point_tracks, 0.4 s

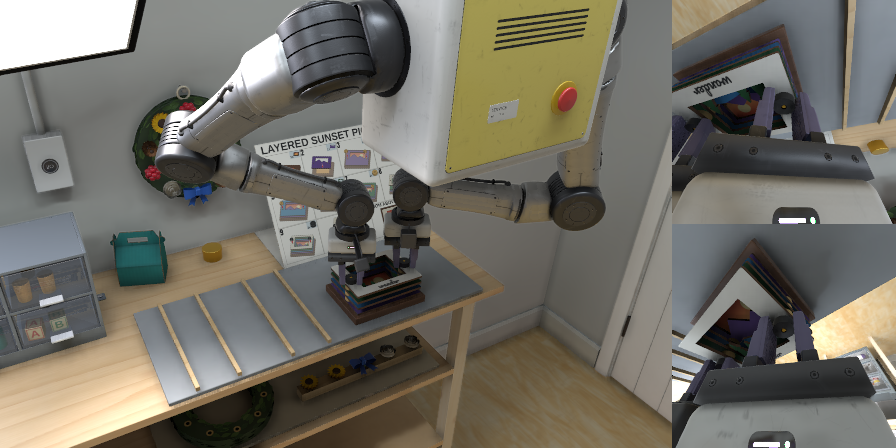R 150 77 1290, -1 86 51, 100 2 -2, 24. L 32 107 1235, -1 86 51, -100 -2 2, 25. Base. Camera 814, 1 -86 -51
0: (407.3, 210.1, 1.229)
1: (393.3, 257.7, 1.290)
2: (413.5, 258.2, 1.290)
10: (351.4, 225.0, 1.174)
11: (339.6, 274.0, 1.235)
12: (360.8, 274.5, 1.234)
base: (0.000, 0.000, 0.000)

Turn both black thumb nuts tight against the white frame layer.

0: (407.3, 210.1, 1.229)
1: (389.9, 258.0, 1.289)
2: (416.9, 257.9, 1.290)
10: (351.5, 225.0, 1.174)
11: (336.0, 274.2, 1.235)
12: (364.5, 274.2, 1.235)
